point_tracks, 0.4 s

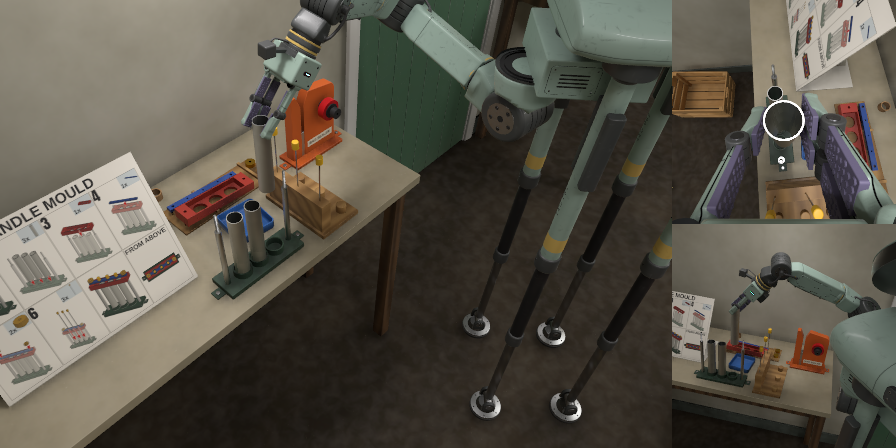R -136 -184 1072, -49 83 28, -65 -55 51, 32. Base. Camera 1003, 1 -69 -73
0: (291.1, 63.8, 1.039)
1: (269.2, 129.5, 1.059)
2: (252.6, 116.4, 1.086)
base: (0.000, 0.000, 0.000)

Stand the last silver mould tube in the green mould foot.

0: (291.7, 110.1, 1.109)
1: (272.7, 171.0, 1.129)
2: (258.5, 161.0, 1.149)
